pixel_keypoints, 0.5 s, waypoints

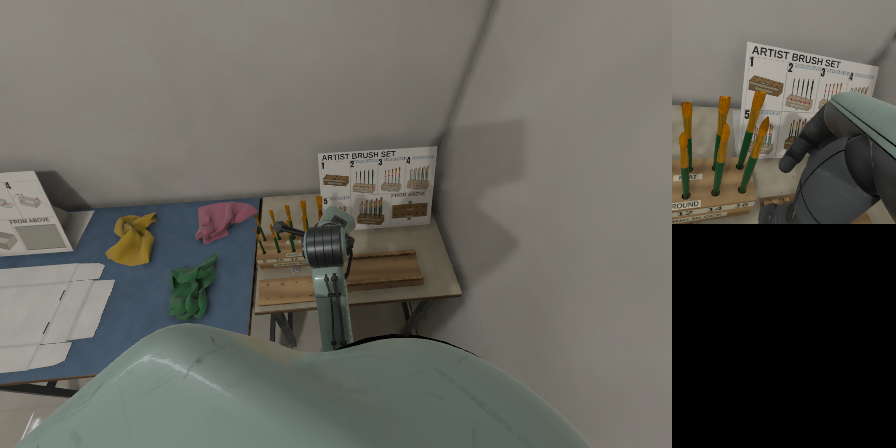R -36 38 759, -25 44 87, 45 -74 50, 23, tips 19 27 149, 20 85 150, 8 53 89, -14 49 80. Base. Head 40 54. Camera 1677, 0 -58 -81

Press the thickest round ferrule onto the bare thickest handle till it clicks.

R500515521483552513492529519t500500500i500500500m500500499r500500500 B500500500 E499500
